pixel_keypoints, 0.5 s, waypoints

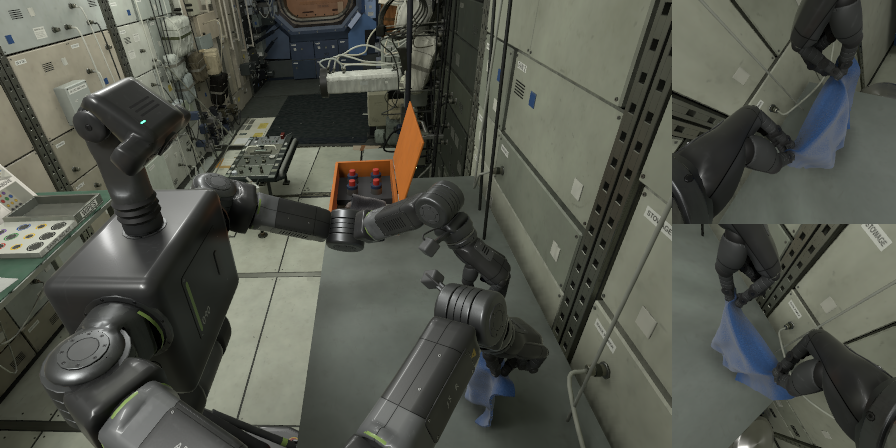R 275 238 659, 8 83 55, 89 -30 33, 0, tips 14 37 125, 23 42 123, 8 49 127, -10 43 56, -22 42 51. L 289 157 786, 7 83 55, -85 -24 48, 1, tips 14 -34 125, 23 -48 125, 5 -50 126, -10 -43 56, -22 -42 51. Base. Camera 797, -7 -83 -55

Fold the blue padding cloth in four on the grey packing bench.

R641607473628690476637683476t504525490i497495498m497487492r500499500l501499501 L623520477614592478620596481t503473490i497511496m500513493r500500500l501501500 B500500500
